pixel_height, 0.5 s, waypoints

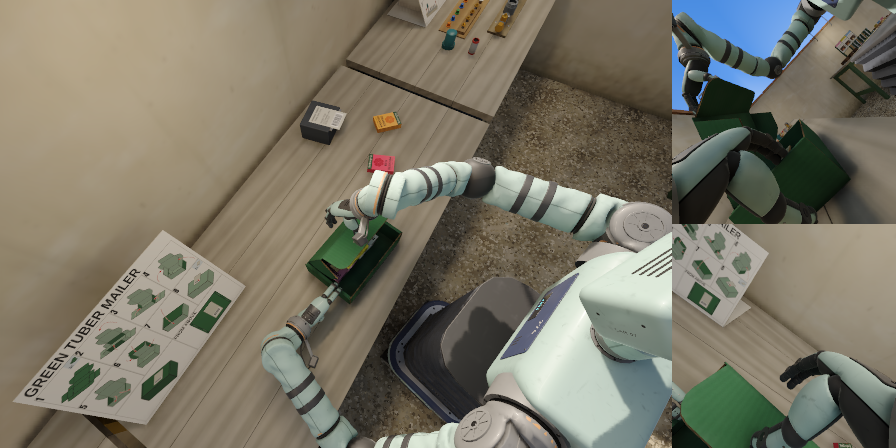R -11 679 279, 4 97 -22, -78 17 60, 62, tips 13 2 104, 18 76 106, 3 76 105. L -51 869 154, 33 83 45, -50 56 -66, 62, tips 13 -2 104, 18 -77 105, 3 -77 105. Base. Camera 937, -4 92 40, 100 4 0

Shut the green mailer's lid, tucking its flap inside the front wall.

R340231243493497464501t500500501i500499500m500500500 L331299064499500501485t500500500i500507501m500505500 B500500500
